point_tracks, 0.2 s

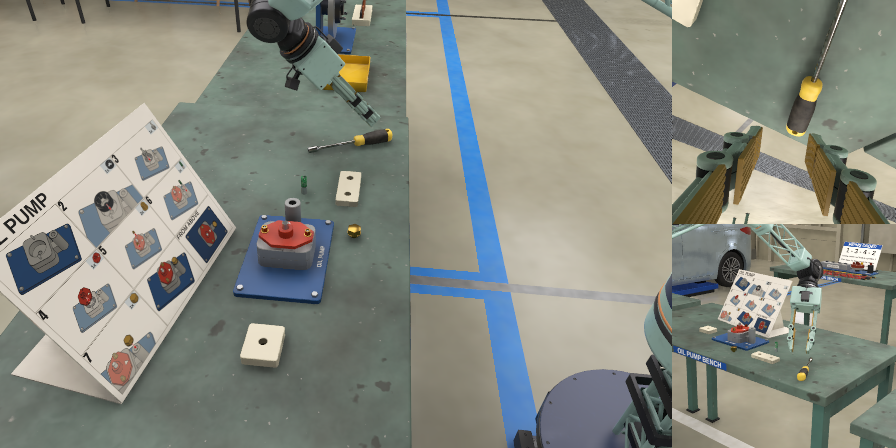R 70 -278 1266, 60 43 67, -39 -58 72, 49. Camera 691, 2 -78 -63
0: (334.2, 79.6, 1.186)
1: (369.7, 115.9, 1.242)
2: (357.6, 104.1, 1.291)

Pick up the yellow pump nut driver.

0: (342.7, 81.2, 1.222)
1: (378.5, 114.2, 1.278)
2: (366.2, 102.4, 1.327)
